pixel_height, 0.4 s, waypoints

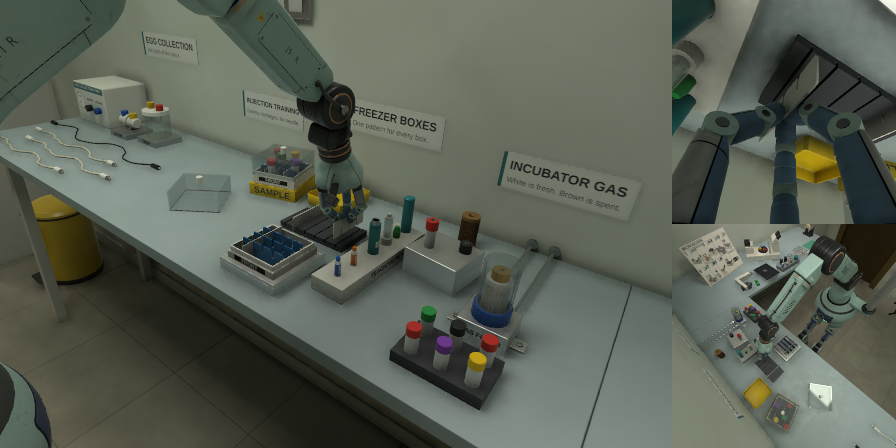R 38 406 795, 19 95 24, -78 0 62, 0, tips 0 -7 146, 5 4 145, -4 4 145. Base. Camera 469, 2 47 88, 100 -4 0

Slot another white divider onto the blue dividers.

R328197115501500498545t500531476i466479463m534478461 B500500500
